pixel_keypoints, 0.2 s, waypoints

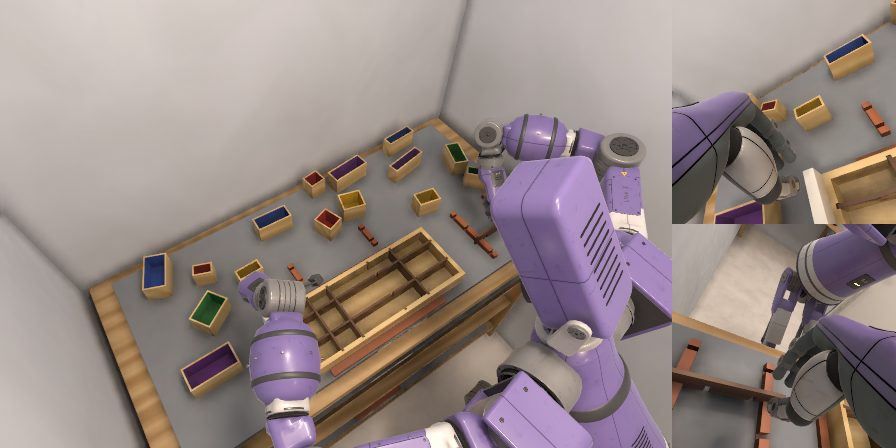R 424 -37 1230, -1 59 81, 28 78 -56, 20, tips 15 29 124, 24 64 125, 6 64 125, -10 40 67. L -155 177 1003, 1 58 81, 69 59 -43, 14, tips 14 -28 124, 21 -56 125, 4 -57 126, -10 -40 66. Base. Camera 1104, 0 -58 -81

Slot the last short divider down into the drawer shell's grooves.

R677439510658475506666487512t499501499r500500500 L422577500436626499424608502t500500501i500500500m500500499r500501500 B500500500
